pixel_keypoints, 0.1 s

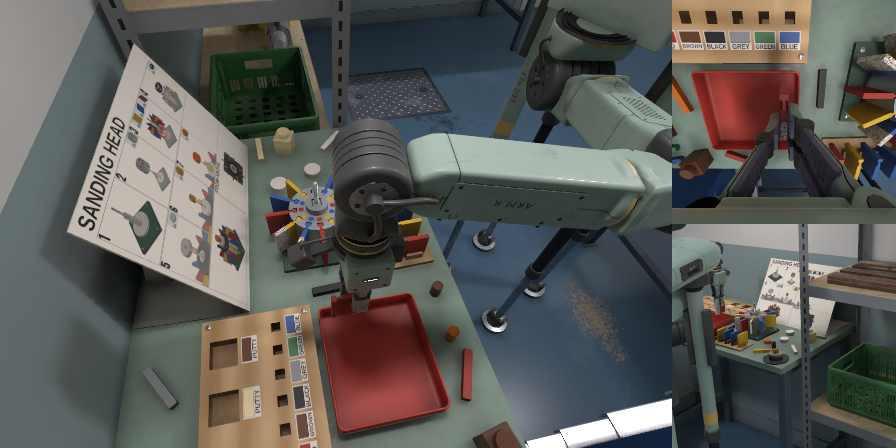R 31 102 526, 0 61 79, -19 -78 60, 7. Base. Camera 1392, 0 -61 -79

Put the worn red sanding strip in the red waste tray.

R524547529522622528518603520 B500500500
